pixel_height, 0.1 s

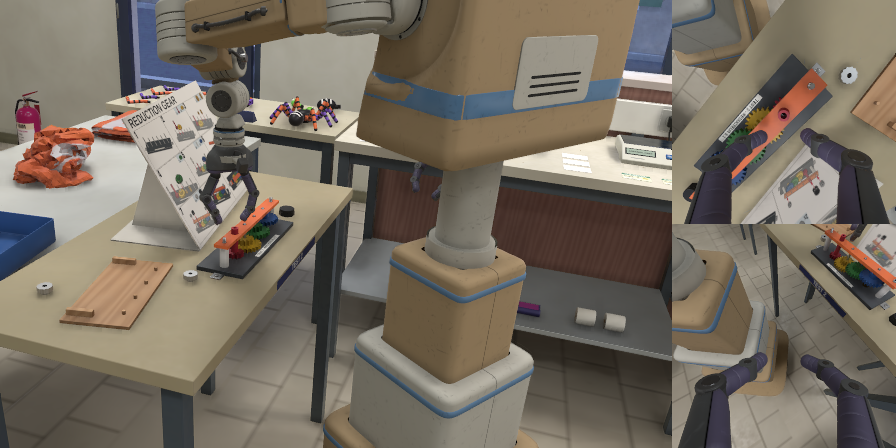R 231 463 1312, -47 77 -43, -67 1 74, 38, tips 0 -27 146, 0 27 146. L -177 504 1197, 4 100 -5, -87 1 -49, 38, tips 0 27 146, 0 -27 147. Base. Camera 594, 3 39 92, 100 -7 0

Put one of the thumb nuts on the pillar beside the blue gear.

R426189131500500500501t500500500i500500500 L226216088498481498499t500500500i500500500 B500500500
